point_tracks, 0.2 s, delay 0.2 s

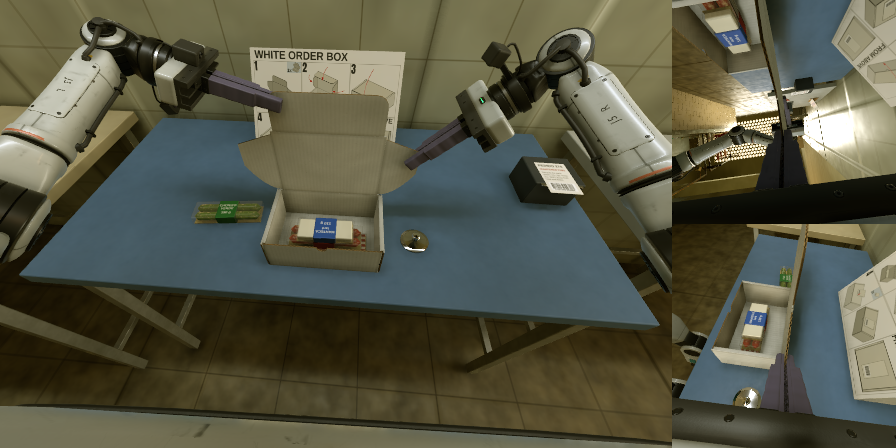R 156 -129 536, -68 42 60, 7 -78 62, 2. L -106 -214 462, 95 24 18, 8 -79 61, 2. Base. Head 3 52. Camera 527, 0 -62 -78
0: (469.2, 121.7, 0.463)
1: (411.8, 163.3, 0.529)
2: (410.6, 156.6, 0.543)
10: (203.5, 78.0, 0.440)
11: (276.0, 98.3, 0.469)
12: (273.3, 104.5, 0.455)
base: (0.000, 0.000, 0.000)
head: (0.049, 0.902)

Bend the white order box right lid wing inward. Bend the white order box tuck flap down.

0: (471.3, 130.9, 0.445)
1: (410.4, 166.7, 0.523)
2: (411.5, 160.6, 0.535)
10: (197.9, 88.5, 0.427)
11: (273.7, 103.7, 0.458)
12: (271.8, 112.7, 0.450)
